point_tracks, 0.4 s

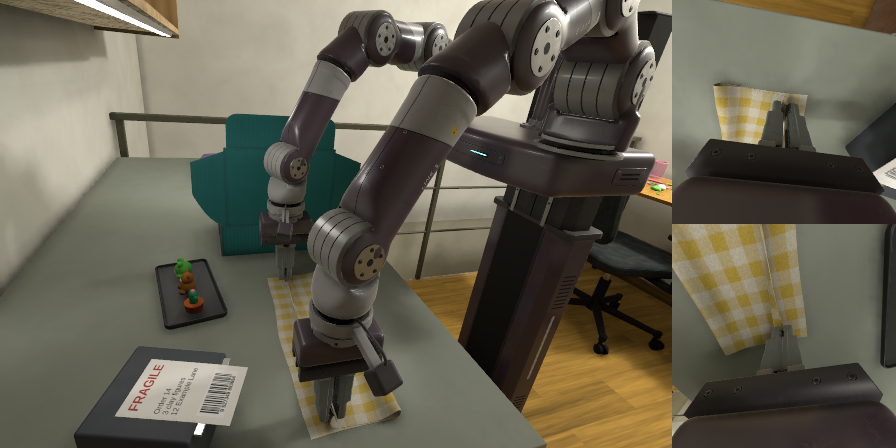R -105 95 726, -8 91 41, -96 5 -29, 4. L -7 226 450, -8 91 40, -96 4 -29, 11. Base. Camera 413, 9 -91 -40
0: (284.8, 215.7, 0.677)
1: (289.2, 269.6, 0.729)
2: (277.5, 270.6, 0.722)
10: (338.0, 327.5, 0.402)
11: (317.8, 405.7, 0.446)
12: (341.3, 401.1, 0.455)
base: (0.000, 0.000, 0.000)

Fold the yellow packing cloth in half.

0: (283.2, 218.6, 0.678)
1: (292.6, 272.0, 0.734)
2: (269.1, 273.6, 0.720)
10: (334.7, 331.7, 0.403)
11: (307.2, 411.1, 0.443)
12: (343.8, 404.2, 0.457)
